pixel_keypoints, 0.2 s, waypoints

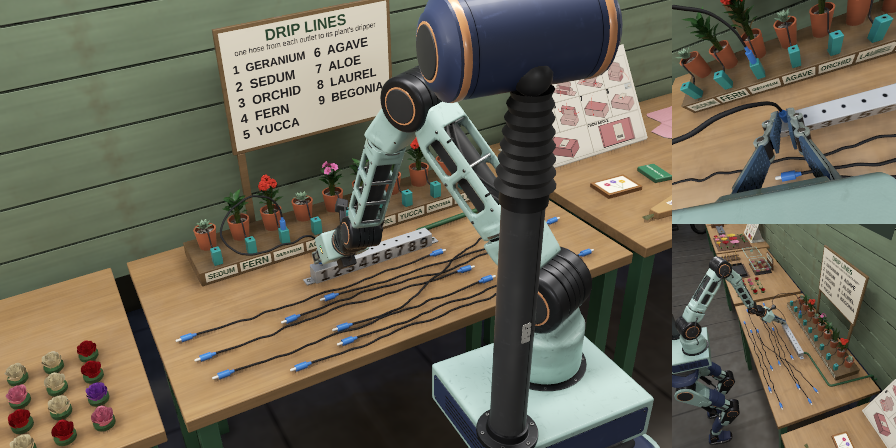R -32 75 1641, -29 22 93, 91 -25 34, 13. Base. Camera 984, -8 -85 -52

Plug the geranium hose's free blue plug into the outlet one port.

R501538504483556505491553502 B500500500
